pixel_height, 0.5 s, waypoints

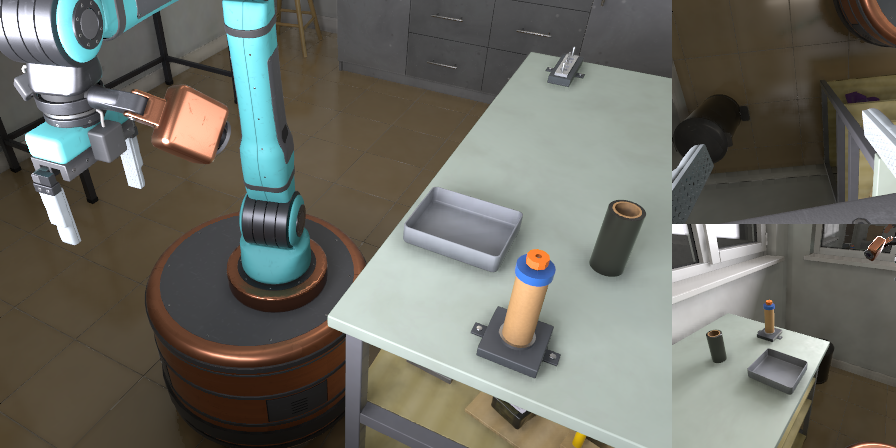R -283 428 581, 0 100 0, 38 0 93, 110. Camera 686, 0 62 78, 100 1 0

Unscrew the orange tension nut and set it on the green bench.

R126203257500518500494
